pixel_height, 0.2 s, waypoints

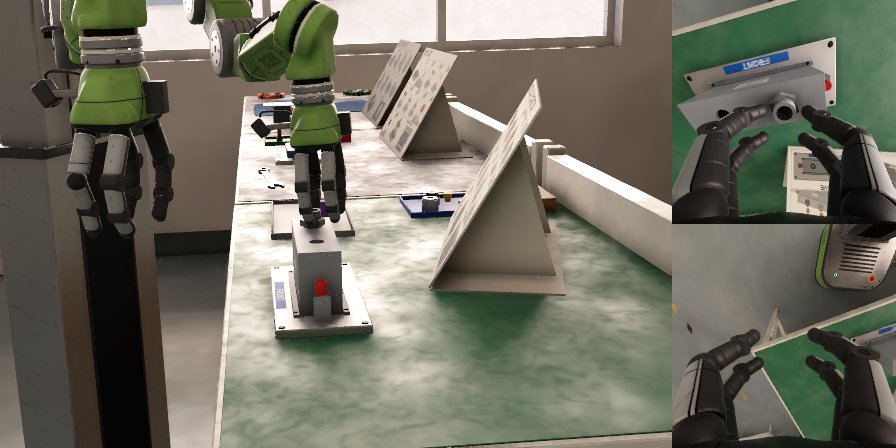R -217 205 874, 0 100 1, 26 -1 96, 52, tips 18 -34 147, 18 34 146, -18 34 147, -18 -33 146. L -24 287 1229, 7 100 -1, 15 0 99, 37, tips 18 26 147, 18 -26 147, -18 -26 147, -18 26 146. Base. Camera 412, -1 24 97, 100 3 0

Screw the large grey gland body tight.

R126214207500500500499i500500501m500500500r500500500 L323206124500446500499t500500500i500500500m500500500r500500500 B500500500
